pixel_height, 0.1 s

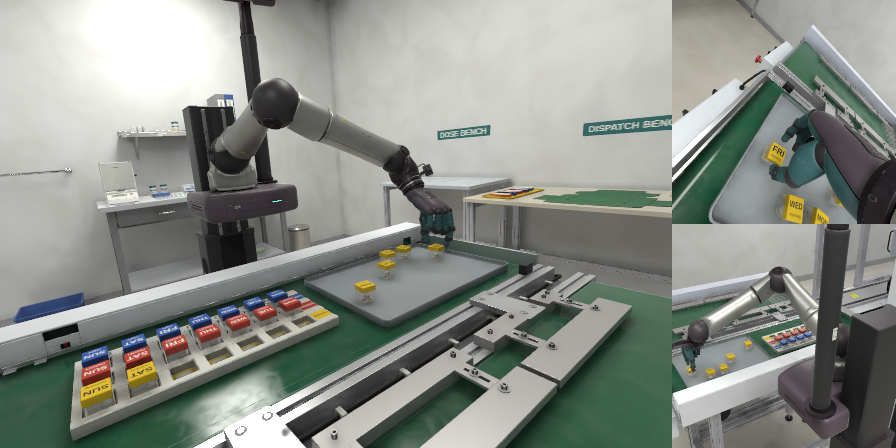R 238 234 829, 0 100 0, 62 0 -79, 25, tips 15 19 125, 15 75 125, 6 44 74, -10 41 66, -21 39 59. Base. Camera 286, -2 21 98, 100 8 0

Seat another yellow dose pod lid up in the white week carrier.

R435243039500499500501t500499500i500500500m500500500r500500500l500500499 B500500500
